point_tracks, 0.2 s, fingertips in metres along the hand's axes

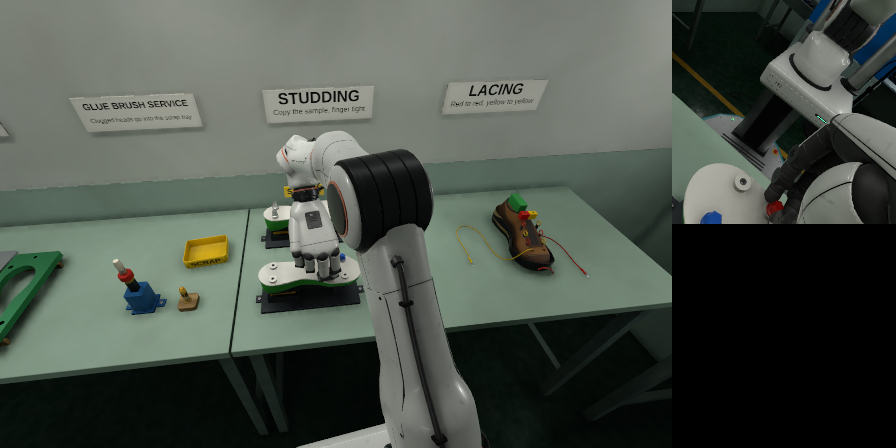R -29 119 800, 0 74 67, 27 64 -72, 0, tips 18 57 175, 35 83 178, 8 72 176, -15 61 80, -31 59 73. Base. Camera 761, 0 -75 -67
0: (322.5, 235.9, 0.720)
1: (322.9, 266.3, 0.807)
2: (324.8, 272.1, 0.793)
3 thumb: (0.018, 0.057, 0.175)
4 index: (0.035, 0.083, 0.178)
5 middle: (0.008, 0.072, 0.176)
6 ring: (-0.015, 0.061, 0.080)
7 little: (-0.031, 0.059, 0.073)
base: (0.000, 0.000, 0.000)

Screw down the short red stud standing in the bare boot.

0: (323.0, 234.7, 0.719)
1: (323.3, 265.2, 0.806)
2: (325.2, 271.1, 0.792)
4 index: (0.035, 0.084, 0.178)
5 middle: (0.008, 0.073, 0.176)
6 ring: (-0.015, 0.060, 0.079)
7 little: (-0.030, 0.059, 0.073)
